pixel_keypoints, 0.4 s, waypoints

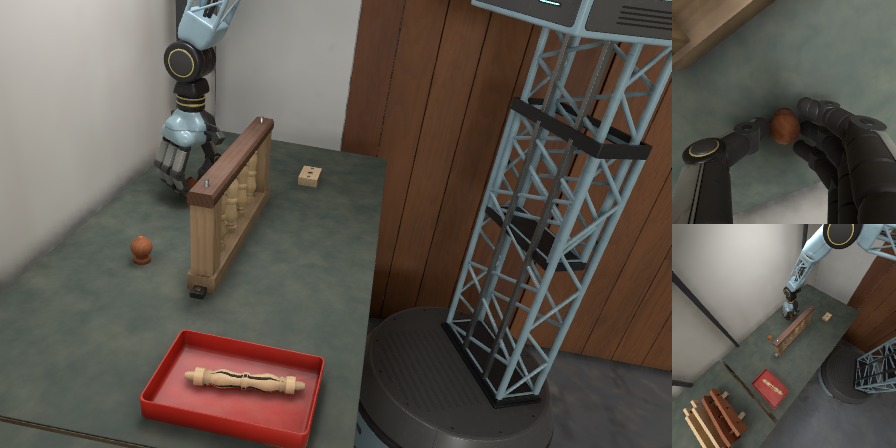R -334 -97 1175, -13 86 49, -65 30 -70, 35, tips 0 -29 176, 30 24 178, 0 29 179, -30 24 178. Camera 571, 13 -86 -49

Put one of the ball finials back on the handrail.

R355349491361420486349426496t500531487i500485495m500478493r500486495
